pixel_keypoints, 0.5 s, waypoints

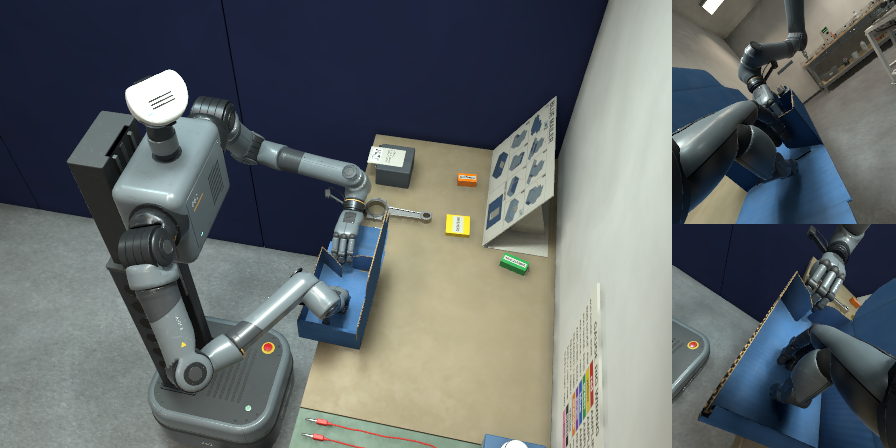R -16 251 1855, 0 70 71, 32 -67 67, 31, tips 17 23 123, 26 70 125, 6 71 124, -15 71 121. L 13 94 1964, -8 93 36, 20 -33 92, 31, tips 17 -23 124, 26 -69 125, 6 -71 124, -15 -71 121. Base. Camera 2406, -2 -64 -77

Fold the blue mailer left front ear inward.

R492596504489650501496626504t500500500i500505501m500500500r500500500 L498504488496556491491567487t500500499i500498500m500500500r500500500 B500500500
